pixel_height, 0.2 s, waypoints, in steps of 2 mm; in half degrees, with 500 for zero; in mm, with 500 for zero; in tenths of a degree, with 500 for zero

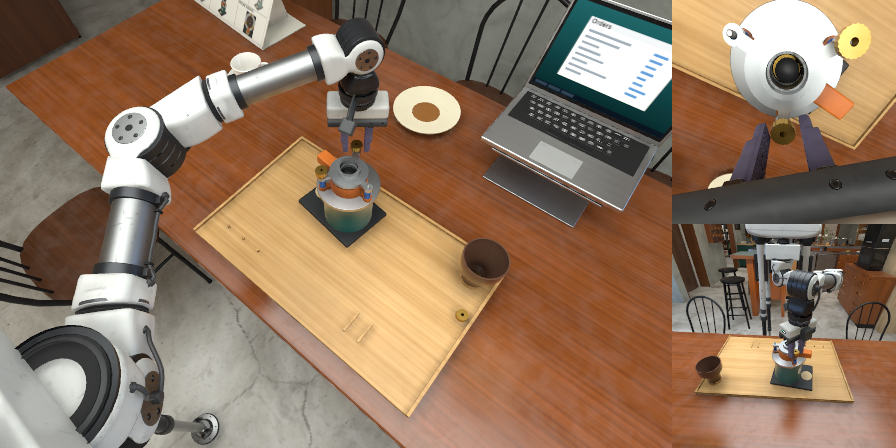R 29 606 544, 0 100 0, -100 0 1, 33. Base. Camera 1537, -2 86 51, 100 2 0

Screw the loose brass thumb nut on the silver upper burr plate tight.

R355144466500439500500
